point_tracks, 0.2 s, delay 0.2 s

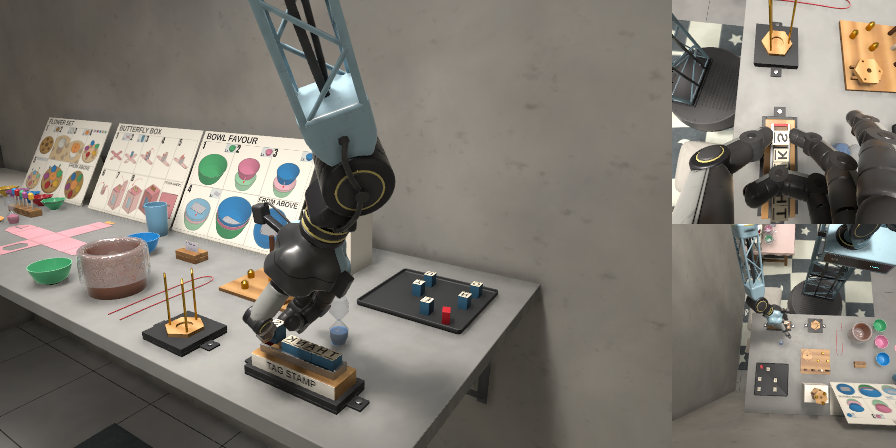R -81 139 725, -36 73 59, 60 -30 74, 17, tips 0 -26 174, 30 91 178, 0 15 178, -30 -25 119. Base. Camera 423, -1 -96 -29
0: (305.5, 263.0, 0.655)
1: (269.2, 325.8, 0.712)
2: (286.9, 314.2, 0.739)
3: (0.000, -0.026, 0.174)
4: (0.030, 0.091, 0.178)
5: (0.000, 0.015, 0.178)
6: (-0.030, -0.025, 0.119)
base: (0.000, 0.000, 0.000)

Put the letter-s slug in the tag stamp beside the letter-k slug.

0: (308.5, 270.5, 0.655)
1: (276.0, 329.9, 0.718)
2: (286.7, 322.8, 0.735)
3: (0.000, -0.021, 0.172)
5: (0.000, 0.006, 0.174)
